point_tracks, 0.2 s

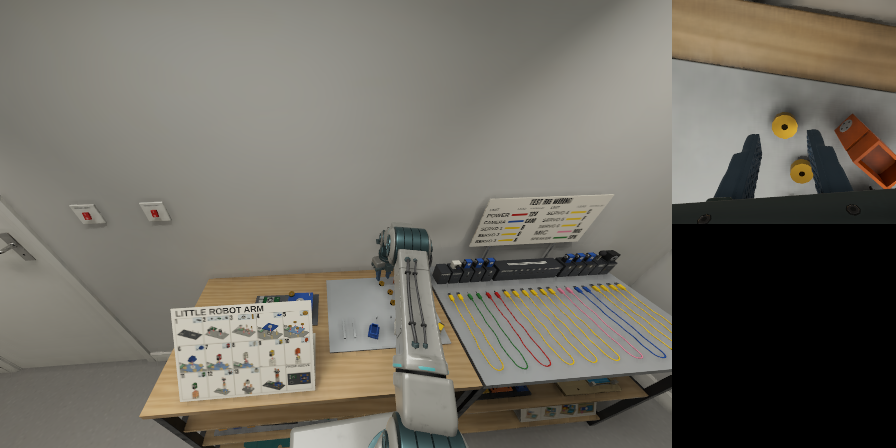R 217 244 1039, 0 82 57, 95 -18 25, 38. Base. Camera 859, 0 -82 -57
0: (385.1, 256.6, 0.971)
1: (376.2, 277.2, 1.032)
2: (387.3, 274.3, 1.046)
base: (0.000, 0.000, 0.000)

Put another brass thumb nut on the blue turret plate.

0: (384.3, 260.9, 0.986)
1: (375.5, 280.9, 1.047)
2: (386.5, 278.0, 1.062)
